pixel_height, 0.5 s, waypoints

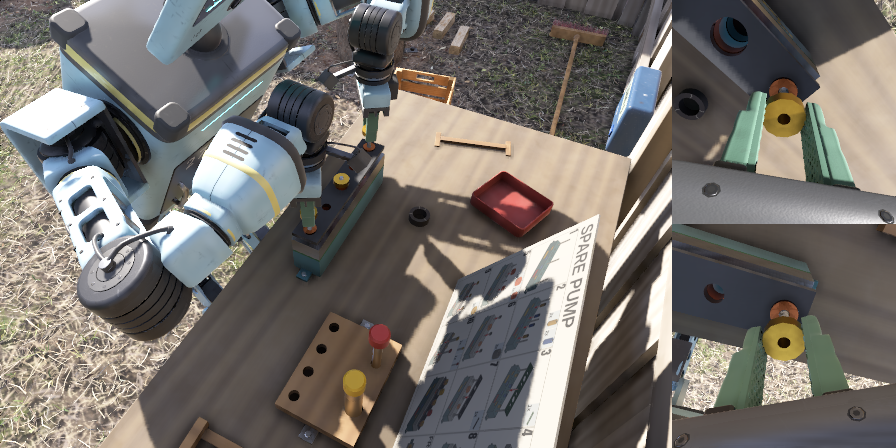R -52 631 550, 0 100 0, 3 0 -100, 27. L 60 631 762, 0 100 1, -10 -1 100, 27. Base. Camera 784, -1 77 64, 100 1 0

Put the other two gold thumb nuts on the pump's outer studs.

R308216139500500500473 L369134138499500500473
